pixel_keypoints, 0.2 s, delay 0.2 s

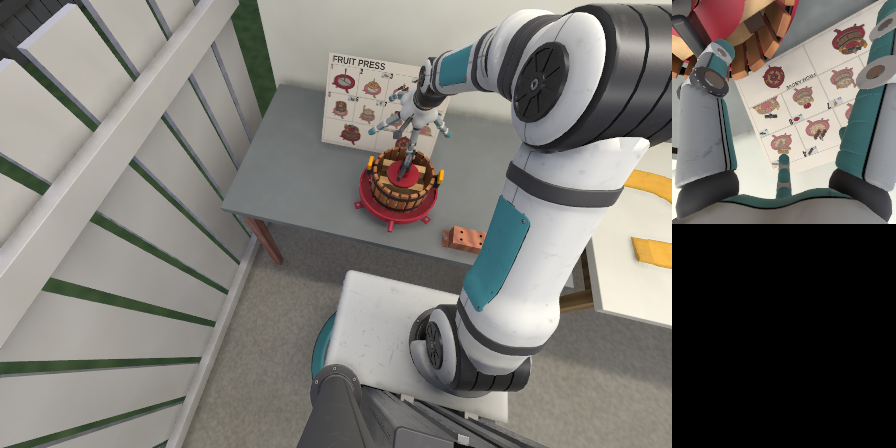R 219 -303 828, 1 2 100, 4 -100 2, 158, tips 0 -89 147, 113 -37 129, 53 72 147, -53 73 147, -112 -36 130. Base. Camera 843, 0 -42 -91

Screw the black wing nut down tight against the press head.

R587323499574394499575305499t500499500i500500500m500500500r499500500l498499498 B500500500
